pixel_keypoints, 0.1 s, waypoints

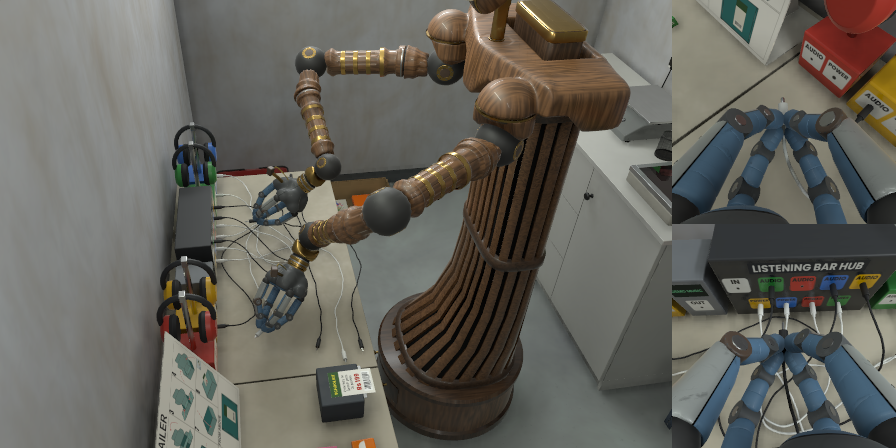R -245 -24 1936, -78 53 33, 36 -5 93, 5, tips 0 -12 179, 13 0 179, 1 13 179, -13 -1 180. L -199 281 1689, -47 88 -9, -80 -47 -36, 6, tips 0 12 179, 13 0 179, 1 -14 180, -13 1 180. Base. Camera 1381, 1 -77 -63

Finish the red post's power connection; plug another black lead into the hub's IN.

R443474481415505485417505481t500500500i499500499m491486492r515509491 L447605485417651495421657491t500499500i499500500m495511494r511494494 B501500500
